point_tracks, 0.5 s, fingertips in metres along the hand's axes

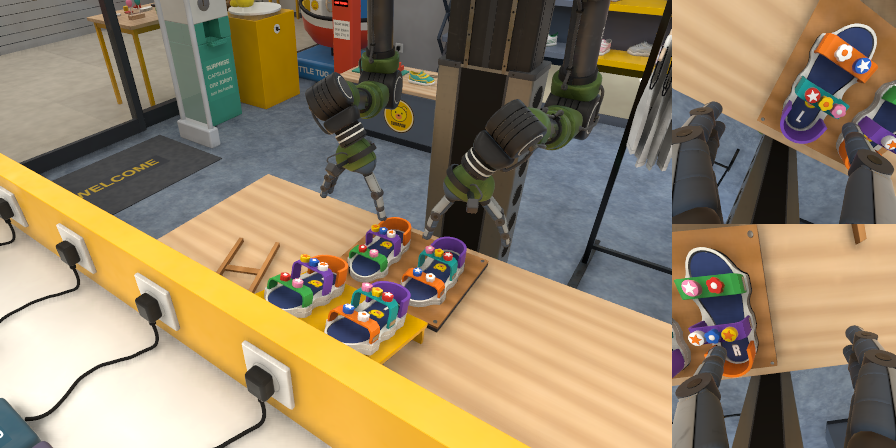R 39 -49 1078, -2 79 61, -80 -38 47, 126, tips 0 -75 146, 12 74 146, -12 74 147. L 256 21 965, 10 82 56, -97 -5 24, 126, tips 0 75 145, 12 -74 146, -12 -74 146. Base. Camera 691, -3 -82 -57
0: (355.2, 152.7, 1.005)
1: (380.6, 213.1, 1.044)
2: (326.5, 189.1, 1.113)
3 thumb: (0.000, -0.075, 0.146)
4 index: (0.012, 0.074, 0.146)
5 middle: (-0.012, 0.074, 0.147)
10: (468.0, 180.7, 0.898)
11: (427.3, 232.0, 0.983)
12: (504.0, 235.8, 0.947)
13 thumb: (0.000, 0.075, 0.145)
14 index: (0.012, -0.074, 0.146)
15 middle: (-0.012, -0.074, 0.146)
base: (0.000, 0.000, 0.000)

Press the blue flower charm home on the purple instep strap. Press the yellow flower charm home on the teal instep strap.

0: (355.3, 162.4, 1.001)
1: (380.7, 222.7, 1.040)
2: (326.4, 198.0, 1.108)
5 middle: (-0.012, 0.074, 0.146)
10: (484.1, 194.7, 0.878)
11: (441.4, 244.4, 0.967)
12: (520.1, 252.1, 0.923)
15 middle: (-0.012, -0.074, 0.147)
